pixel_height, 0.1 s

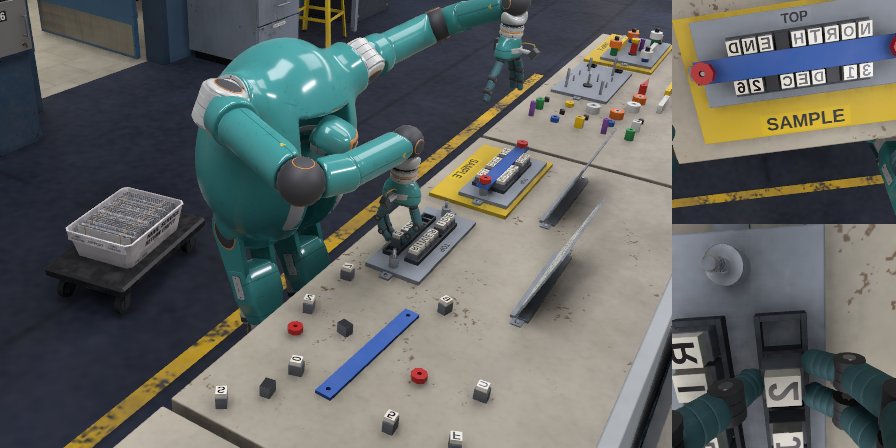R 182 906 1501, 0 100 1, -84 0 54, 21, tips 0 -20 145, 12 18 147, -12 19 147. L 472 706 1933, 0 100 0, -68 0 -74, 126, tips 0 75 145, 12 -74 147, -12 -74 147. Base. Camera 954, 2 51 86, 100 -4 0

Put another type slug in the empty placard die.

R397236043500500500485t500510497i500494498m500494498 L501089248 B500500500
